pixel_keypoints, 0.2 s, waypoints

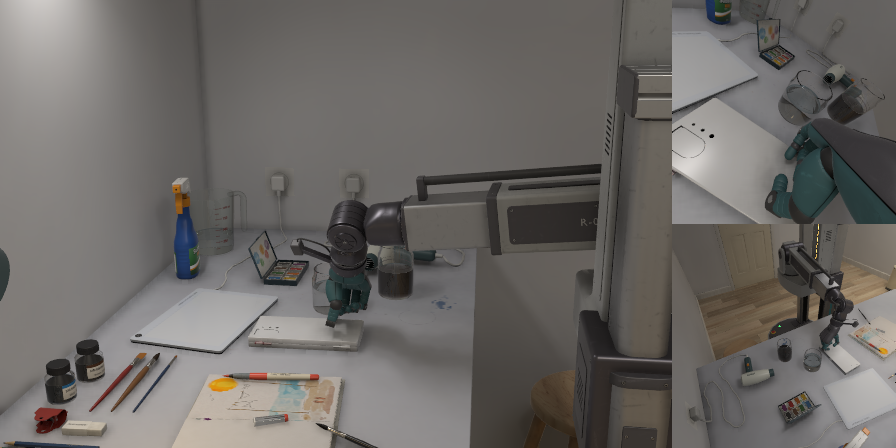R -4 187 1472, -15 98 12, 15 -10 98, 8, tips 18 28 103, 18 66 104, 6 36 86, -8 31 78, -18 32 70. Camera 624, -2 -96 -29

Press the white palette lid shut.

R506527492497624494498621489t501510497i502490496m501499497r500499497l501500498
